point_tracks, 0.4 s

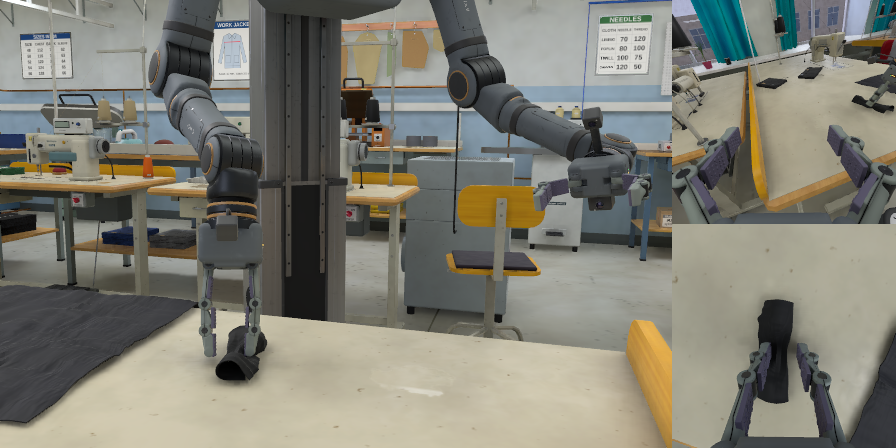R -131 145 773, 1 99 -16, -100 0 -8, 35. L 325 -30 818, -50 33 -80, -84 4 54, 106. Camera 287, 1 -99 -15
0: (230.5, 243.7, 0.792)
1: (251.5, 339.6, 0.775)
2: (206.8, 340.3, 0.770)
10: (598.2, 175.5, 0.914)
11: (534.4, 202.7, 0.853)
12: (635.9, 196.8, 0.784)

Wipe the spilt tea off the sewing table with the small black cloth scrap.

0: (230.5, 204.8, 0.789)
1: (270.2, 299.9, 0.774)
2: (187.7, 300.7, 0.766)
10: (598.1, 175.6, 0.914)
11: (534.4, 202.8, 0.852)
12: (635.9, 196.8, 0.784)
